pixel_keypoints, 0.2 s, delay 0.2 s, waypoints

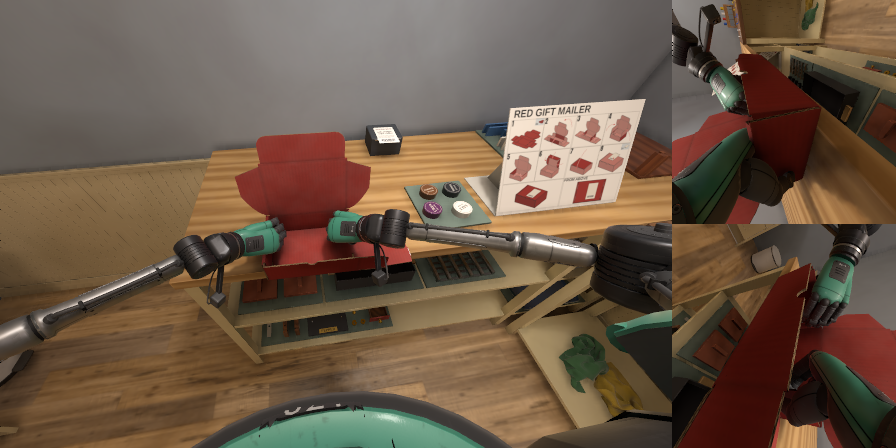R 18 32 679, 5 8 100, -100 -8 5, 0, tips 14 39 124, 21 51 124, 5 50 124, -12 48 120, -27 49 109. L -179 34 656, -14 -19 97, -99 5 -13, 5, tips 18 -39 122, 21 -60 123, 4 -57 124, -13 -57 121, -28 -61 109. Base. Head -9 47. Camera 547, 0 -67 -75

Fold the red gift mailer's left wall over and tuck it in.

R505519516509522513502521513t507539478i498482491m500492495r500498499l500500500 L428540525431518519436517517t498497499i500497501m500505497r500500500l500500500 B500500500
